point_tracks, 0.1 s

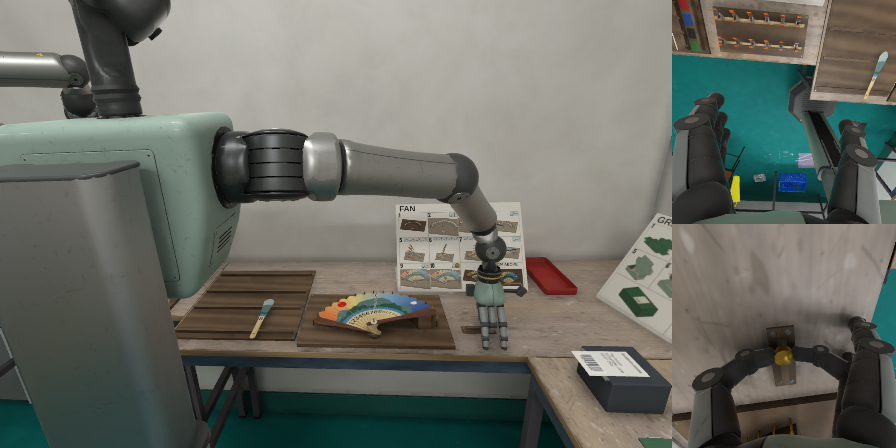R 417 291 1026, 5 97 25, -9 25 -96, 15, tips 0 -17 128, 23 78 145, 0 15 130, -23 78 145. L -646 -98 1021, 5 94 32, 99 -2 -11, 126, tips 0 76 145, 23 -74 147, 0 -74 147, -23 -74 147. Base. Camera 632, -5 -94 -33
0: (487.3, 287.6, 0.996)
1: (483.0, 324.3, 1.042)
2: (486.7, 330.8, 1.009)
3: (0.000, -0.017, 0.128)
4: (0.023, 0.078, 0.145)
5: (0.000, 0.015, 0.130)
6: (-0.023, 0.078, 0.145)
10: (89.8, 143.8, 0.982)
11: (126.0, 187.0, 1.013)
12: (77.2, 188.4, 1.029)
13: (0.000, 0.076, 0.145)
14: (0.023, -0.074, 0.147)
15: (0.000, -0.074, 0.147)
16: (-0.023, -0.074, 0.147)
base: (0.000, 0.000, 0.000)

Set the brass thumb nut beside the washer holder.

0: (487.3, 287.6, 0.996)
1: (482.7, 323.7, 1.045)
2: (487.1, 331.5, 1.006)
3: (0.000, -0.021, 0.128)
4: (0.023, 0.078, 0.146)
5: (0.000, 0.018, 0.130)
6: (-0.023, 0.079, 0.145)
10: (89.8, 143.8, 0.982)
11: (126.0, 187.0, 1.013)
12: (77.2, 188.5, 1.029)
